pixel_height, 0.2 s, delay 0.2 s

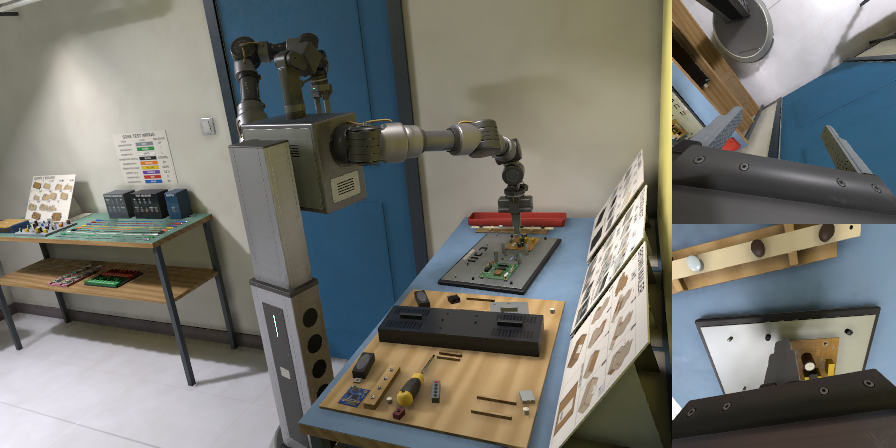R 545 688 1843, 1 100 1, 90 -1 -43, 0. L -82 227 2188, 0 100 0, -32 0 95, 110. Base. Camera 738, -4 30 95, 99 15 0

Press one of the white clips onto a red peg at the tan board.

R516223076500501500500 L323114510500500500500 B500500500
